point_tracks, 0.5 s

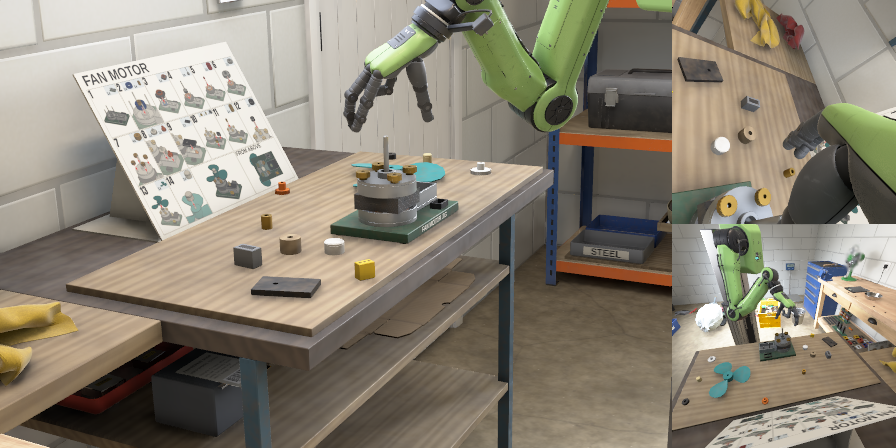R 83 -158 1536, -3 87 48, -95 13 -30, 96, tips 15 -12 123, 23 105 124, 6 105 126, -10 41 66. Base. Camera 491, -4 -96 -29
0: (395.4, 40.5, 1.478)
1: (426.2, 113.7, 1.553)
2: (354.1, 121.2, 1.519)
3: (0.015, -0.012, 0.123)
4: (0.023, 0.105, 0.124)
5: (0.006, 0.105, 0.126)
6: (-0.010, 0.041, 0.066)
base: (0.000, 0.000, 0.000)

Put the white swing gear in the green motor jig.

0: (389.8, 32.4, 1.505)
1: (415.6, 107.8, 1.563)
2: (363.0, 110.7, 1.556)
3: (0.015, 0.010, 0.124)
4: (0.023, 0.082, 0.126)
5: (0.006, 0.083, 0.125)
6: (-0.010, 0.041, 0.065)
